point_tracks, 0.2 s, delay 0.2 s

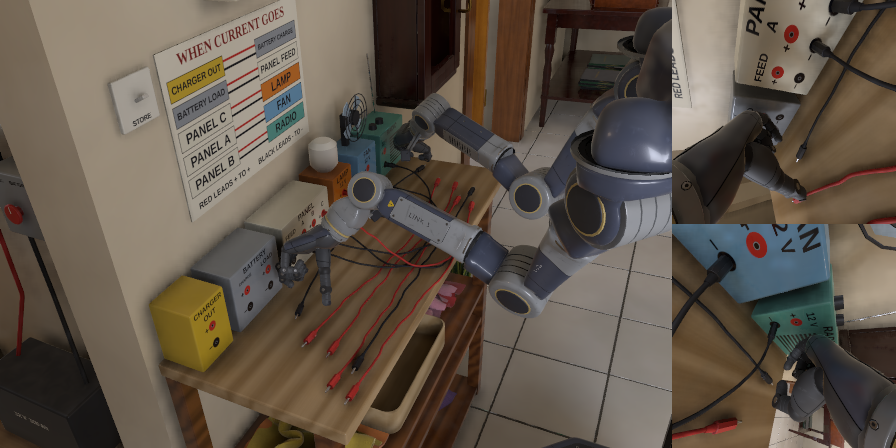R 213 -172 1614, 43 47 77, -73 -31 61, 8, tips 17 30 106, 18 63 108, 7 44 75, -10 40 66, -21 39 60. L -66 128 1166, -16 99 4, 89 16 -42, 51, tips 15 8 124, 17 -72 108, 6 -44 74, -10 -40 66, -21 -39 59. Base. Camera 757, -7 -85 -52
0: (400.6, 129.4, 1.522)
1: (421.5, 158.0, 1.606)
2: (412.6, 155.4, 1.623)
3: (0.017, 0.030, 0.106)
4: (0.018, 0.063, 0.108)
5: (0.007, 0.044, 0.075)
6: (-0.010, 0.040, 0.066)
7: (-0.021, 0.039, 0.060)
10: (309.5, 228.3, 1.161)
11: (316.1, 295.5, 1.151)
12: (283.3, 287.7, 1.181)
13: (0.015, 0.008, 0.124)
14: (0.017, -0.072, 0.108)
15: (0.006, -0.044, 0.074)
16: (-0.010, -0.040, 0.066)
17: (-0.021, -0.039, 0.059)
base: (0.000, 0.000, 0.000)

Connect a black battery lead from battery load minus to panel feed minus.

0: (400.6, 129.4, 1.522)
1: (421.5, 158.0, 1.605)
2: (412.5, 155.4, 1.623)
4: (0.018, 0.064, 0.108)
6: (-0.010, 0.040, 0.067)
7: (-0.021, 0.038, 0.059)
10: (309.4, 228.7, 1.164)
11: (312.1, 295.1, 1.155)
12: (284.8, 288.3, 1.180)
13: (0.015, -0.003, 0.124)
14: (0.017, -0.063, 0.108)
15: (0.005, -0.044, 0.074)
base: (0.000, 0.000, 0.001)
